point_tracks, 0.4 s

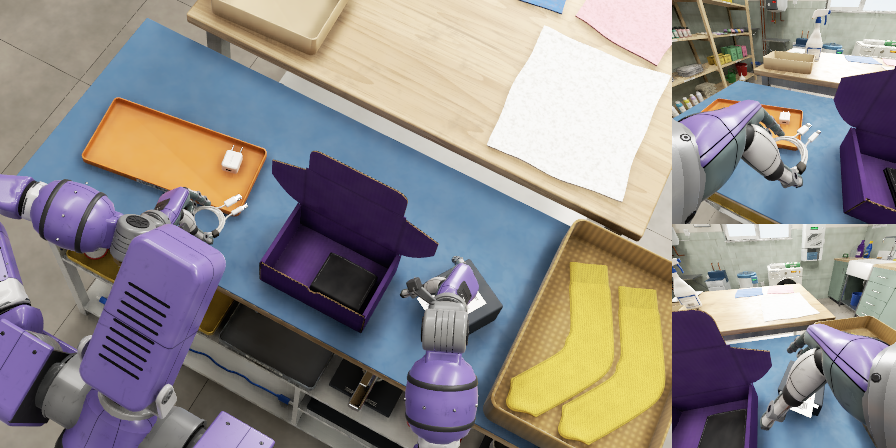R 173 95 1717, -40 -5 92, 80 -50 32, 72, tips 15 -12 123, 15 105 124, 6 43 74, -10 41 66. L -253 -8 1845, 51 33 80, 12 89 -44, 44, tips 15 -6 126, 15 -86 128, 6 -44 63, -10 -43 56. Base. Camera 2560, 7 -45 -89
0: (465.7, 282.6, 1.607)
1: (411.2, 288.7, 1.703)
2: (450.4, 262.4, 1.732)
3: (0.015, -0.012, 0.123)
4: (0.015, 0.105, 0.124)
5: (0.006, 0.043, 0.074)
6: (-0.010, 0.041, 0.066)
10: (164.5, 197.4, 1.749)
11: (205.7, 233.7, 1.831)
12: (203.9, 204.3, 1.859)
13: (0.015, -0.006, 0.126)
14: (0.015, -0.086, 0.128)
15: (0.006, -0.044, 0.063)
16: (-0.010, -0.043, 0.056)
base: (0.000, 0.000, 0.000)

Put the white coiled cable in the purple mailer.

0: (465.8, 282.4, 1.607)
1: (411.3, 288.4, 1.702)
2: (450.5, 262.2, 1.732)
4: (0.015, 0.106, 0.124)
6: (-0.010, 0.040, 0.067)
10: (209.0, 206.7, 1.739)
11: (244.7, 247.3, 1.815)
12: (249.1, 224.5, 1.838)
13: (0.015, -0.017, 0.127)
14: (0.016, -0.076, 0.128)
16: (-0.010, -0.042, 0.056)
